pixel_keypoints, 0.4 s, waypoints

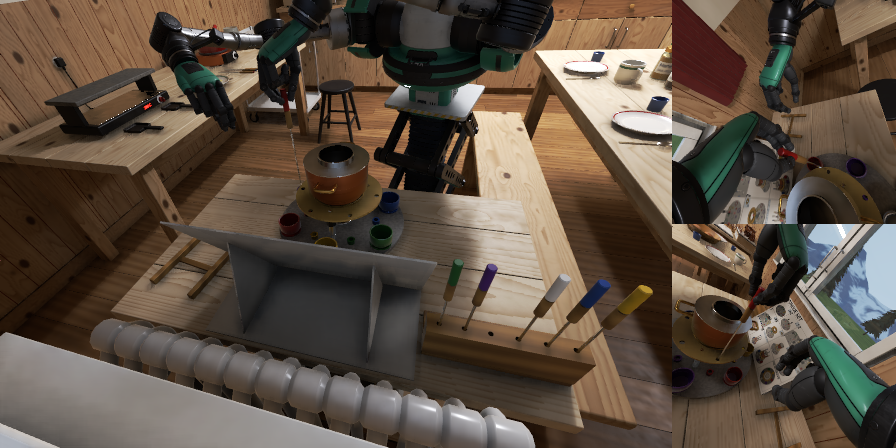R -249 -225 677, 24 84 50, 59 28 -76, 22, tips 15 28 124, 23 65 126, 6 65 125, -10 41 66, -22 39 59. L -108 -270 637, 7 74 67, 97 -22 14, 6, tips 16 -36 124, 24 -57 126, 6 -57 126, -10 -41 63, -21 -40 57. Base. Camera 1261, -7 -74 -67

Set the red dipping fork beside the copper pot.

R364262499387349496392349503t500501500m500500500r500500500l501500501 L442226525457320520448323522t500497499i500502499m500502499r500500500l500500500 B500500500
